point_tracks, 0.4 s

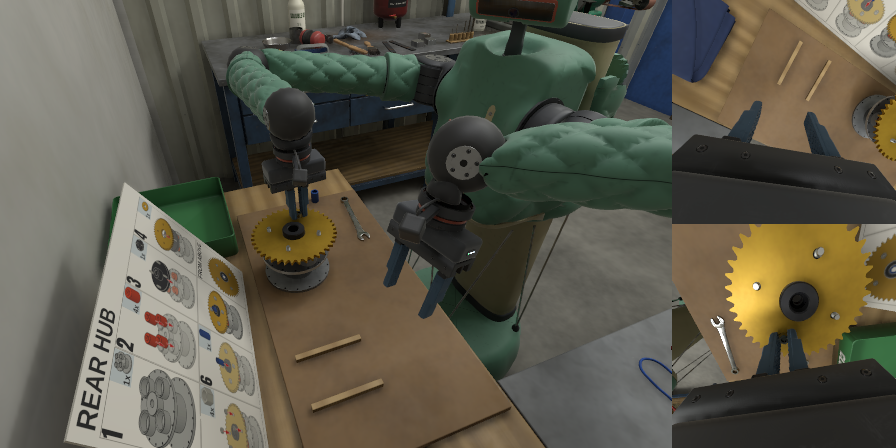R -78 -26 801, 1 78 63, -90 29 -33, 12. L 103 97 551, -23 86 46, -60 -50 62, 60. Camera 616, -1 -77 -63
0: (292.4, 158.6, 0.725)
1: (304.4, 208.0, 0.806)
2: (289.9, 212.3, 0.795)
10: (438.1, 218.9, 0.496)
11: (388.4, 275.4, 0.576)
12: (429.2, 310.0, 0.526)

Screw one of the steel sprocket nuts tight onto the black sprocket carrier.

0: (293.0, 159.1, 0.727)
1: (301.9, 211.6, 0.799)
2: (293.4, 209.0, 0.806)
10: (438.1, 218.9, 0.496)
11: (388.4, 275.4, 0.576)
12: (429.1, 310.1, 0.526)
